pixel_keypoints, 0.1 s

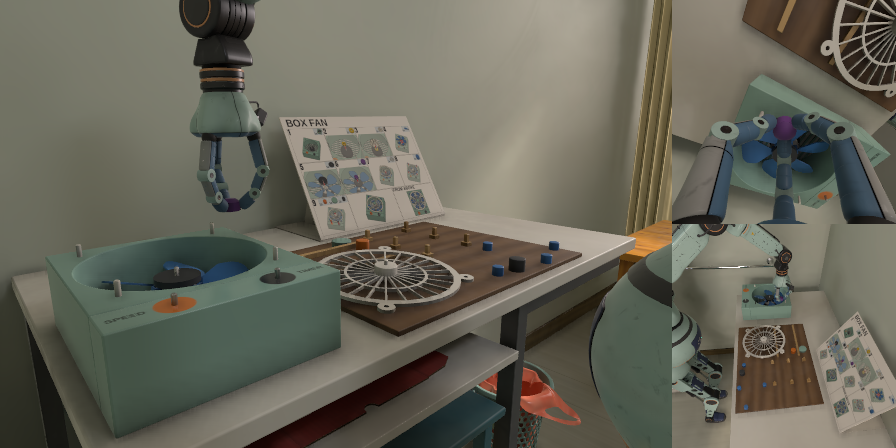R -152 -35 664, 2 98 22, 61 16 -78, 22, tips 0 -18 146, 16 9 146, -17 10 146. Base. Camera 255, -2 -98 -22

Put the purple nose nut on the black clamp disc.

R361332409362469402373473420t500505498i493497497m508497497 B500500500
